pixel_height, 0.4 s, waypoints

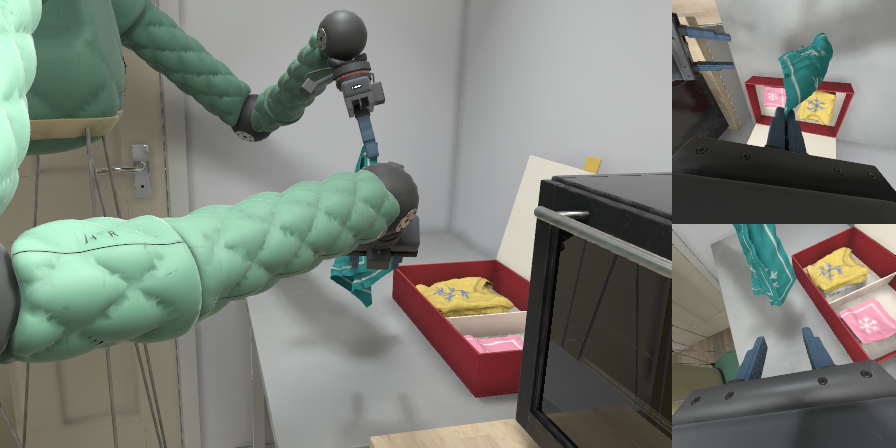R 65 296 880, 2 64 77, 100 0 -3, 50. L 66 152 1061, 27 94 -22, 5 21 98, 2. Base. Camera 506, 0 26 97, 100 -1 0

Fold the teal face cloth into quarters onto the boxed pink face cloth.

R376259205510486501490 L371150353500500500501 B500500500
